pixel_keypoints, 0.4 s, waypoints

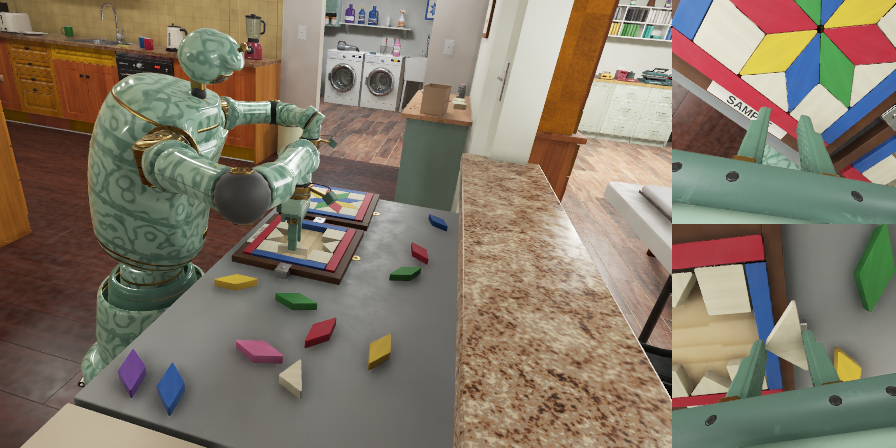R -102 42 1054, -9 90 42, -13 41 -90, 38. L -98 -143 1460, -9 90 42, 24 43 -87, 29. Base. Camera 592, 8 -90 -43

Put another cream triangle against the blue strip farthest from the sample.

R459460565458521546455526580 L473385500472440500469433500 B500500500
